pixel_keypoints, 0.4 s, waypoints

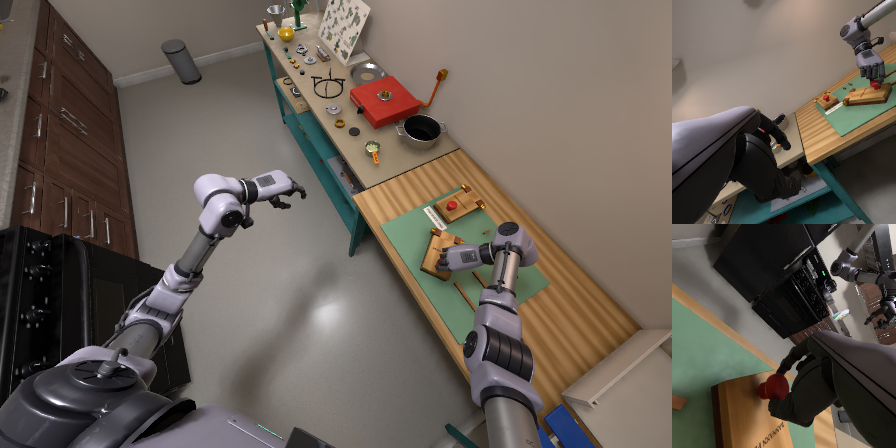R 374 136 782, -13 15 98, -97 19 -16, 18, tips 15 23 124, 22 68 125, 5 45 63, -12 43 56, -28 40 51. L -125 -73 671, 29 24 93, -79 61 9, 24, tips 15 -20 125, 23 -73 125, 5 -44 74, -11 -40 66, -27 -38 59. Base. Camera 1720, 0 -43 -90

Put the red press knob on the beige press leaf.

R628558511607557507601558511t503515497i499487496m500500500r500500500l500500500 L436438500451470501464455499t500500500i500500500m500500500r500500500l500499500 B500500500
